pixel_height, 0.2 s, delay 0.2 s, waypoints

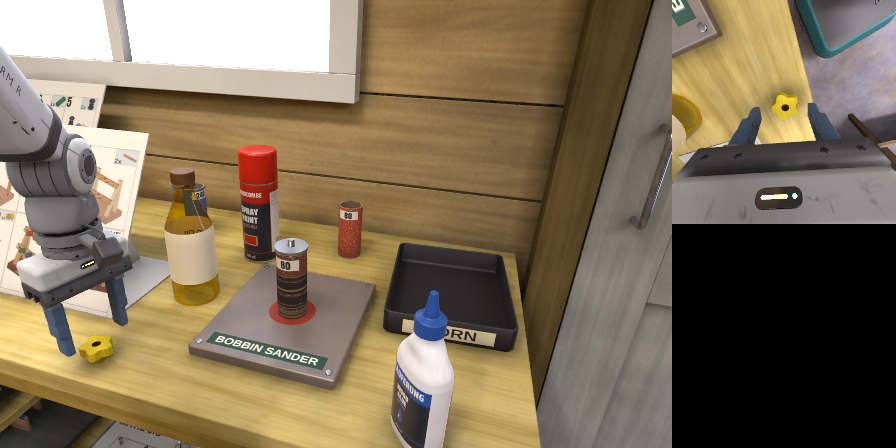R -310 372 471, 0 100 0, -52 0 -85, 63. Camera 418, 1 41 91, 100 -2 0

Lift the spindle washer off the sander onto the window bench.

R088265140500506500500
